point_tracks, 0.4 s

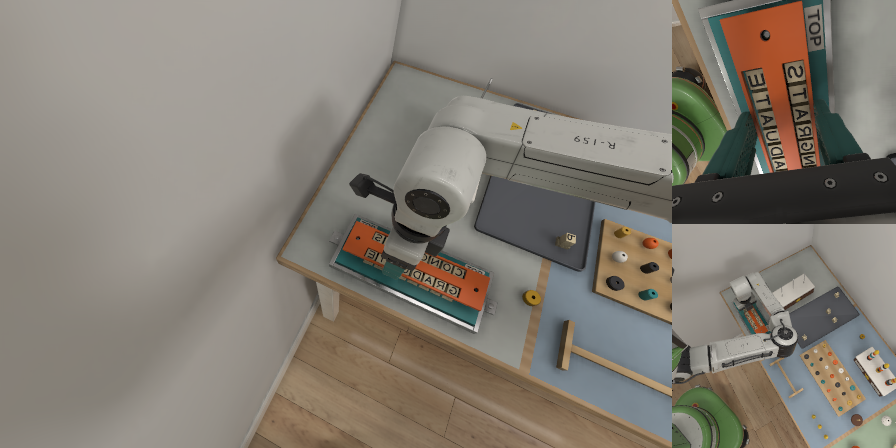R 105 50 527, 0 43 90, 44 -81 39, 58. Base. Head 11 64. Camera 1350, 0 -43 -90
0: (414.5, 221.5, 0.418)
1: (389.5, 273.5, 0.511)
2: (406.3, 233.8, 0.542)
base: (0.000, 0.000, 0.000)
head: (0.190, 1.122)

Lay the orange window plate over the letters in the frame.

0: (415.2, 222.0, 0.420)
1: (391.2, 271.1, 0.515)
2: (405.9, 236.4, 0.542)
head: (0.193, 1.120)
